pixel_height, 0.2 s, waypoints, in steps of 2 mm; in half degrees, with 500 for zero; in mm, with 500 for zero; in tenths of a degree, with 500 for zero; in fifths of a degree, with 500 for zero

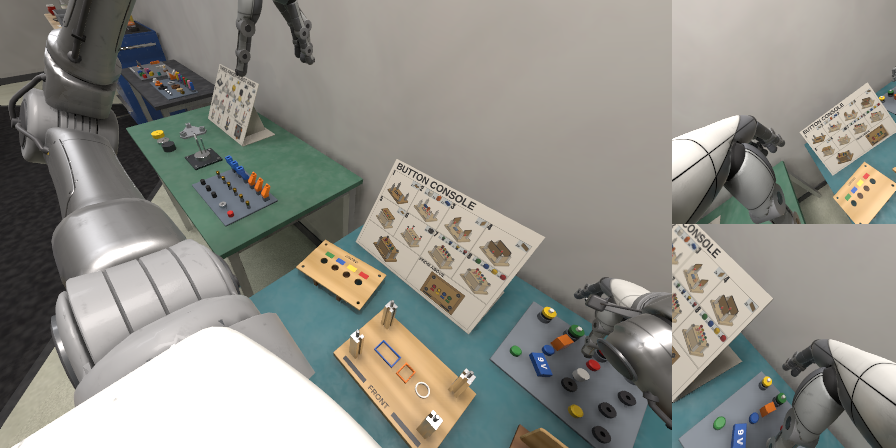R 473 508 255, 1 100 2, 54 -3 84, 104, tips 9 -10 133, 26 112 135, 6 113 135, -11 44 71. L -99 136 524, 0 100 0, -77 0 -64, 104, tips 9 10 133, 25 -112 135, 7 -113 135, -11 -113 131. Base. Head 50 44. Camera 1516, 0 70 71, 100 0 0

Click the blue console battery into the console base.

R589327501497505502500t500500500i500500500m500500500r500500500 L276060690500500500500 B500500500
